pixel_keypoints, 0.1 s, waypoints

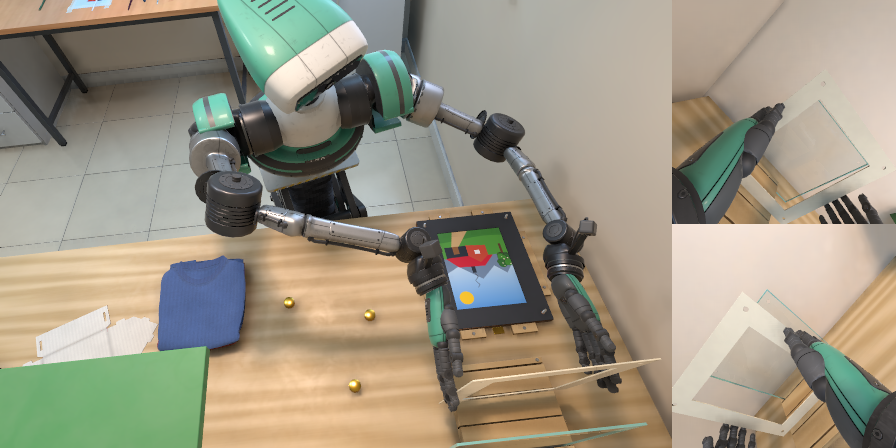R 256 213 680, 87 46 -16, -49 84 -23, 30, tips 55 104 74, 27 144 96, 4 153 102, -18 146 96, -39 122 87. L 364 204 696, -75 60 -27, -66 -64 40, 30, tips 56 -104 74, 27 -144 97, 4 -154 101, -18 -145 97, -40 -122 86. Base. Camera 922, -6 -56 -82

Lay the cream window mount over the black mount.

R589595511658627528646662542t500500500i500497504m500501500r501496505l500502497 L752566511697618526717648541t501501501i500504504m500502502r501502503l500499497 B500501500
